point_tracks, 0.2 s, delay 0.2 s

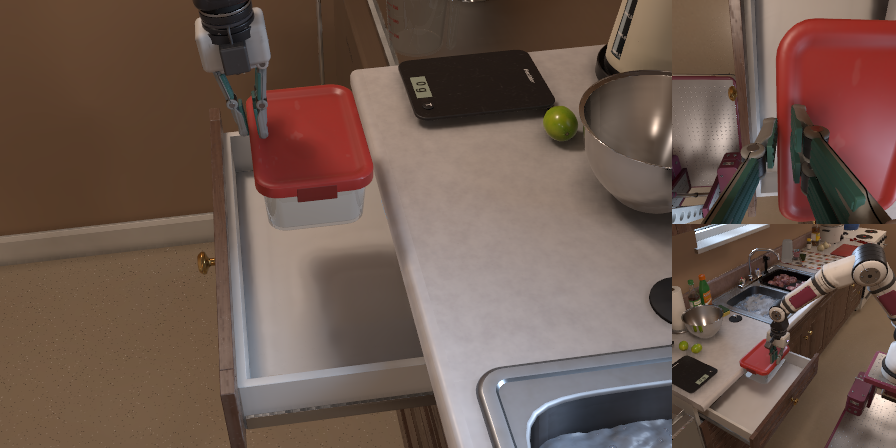R -111 -136 1121, 12 73 67, 98 -18 2, 11. Camera 1667, -4 -75 -67
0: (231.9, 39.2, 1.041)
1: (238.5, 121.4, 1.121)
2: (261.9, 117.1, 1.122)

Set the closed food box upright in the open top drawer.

0: (238.7, 101.4, 1.100)
1: (249.0, 174.1, 1.181)
2: (263.3, 171.5, 1.181)
